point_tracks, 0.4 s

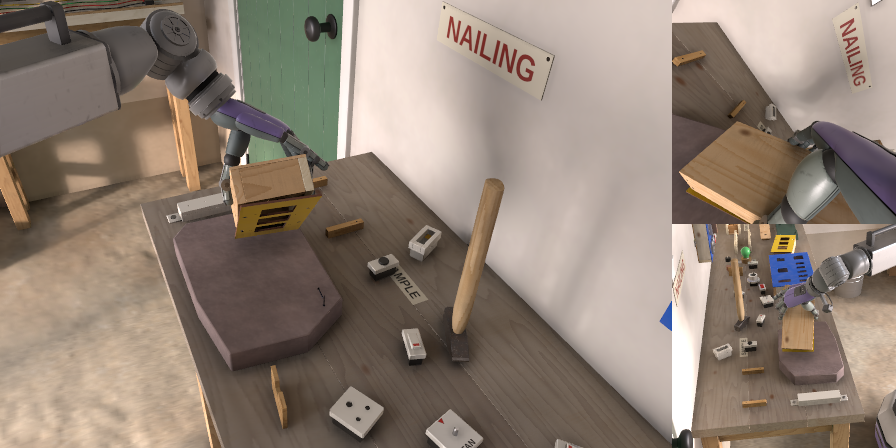R -92 -47 759, 9 96 25, 96 -14 23, 92, tips 16 -10 122, 22 99 120, 5 96 123, -12 98 120, -30 118 85. Base. Camera 601, 3 -79 -62
0: (259.0, 102.2, 0.729)
1: (229.0, 194.9, 0.747)
2: (308.4, 184.4, 0.772)
3: (0.016, -0.010, 0.122)
4: (0.022, 0.099, 0.120)
5: (0.005, 0.096, 0.123)
6: (-0.012, 0.098, 0.120)
7: (-0.030, 0.118, 0.085)
base: (0.000, 0.000, 0.000)

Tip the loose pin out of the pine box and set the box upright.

0: (268.2, 118.3, 0.707)
1: (238.9, 202.1, 0.762)
2: (307.8, 197.2, 0.774)
3: (0.011, 0.011, 0.122)
4: (0.021, 0.078, 0.123)
5: (0.004, 0.080, 0.123)
6: (-0.011, 0.095, 0.121)
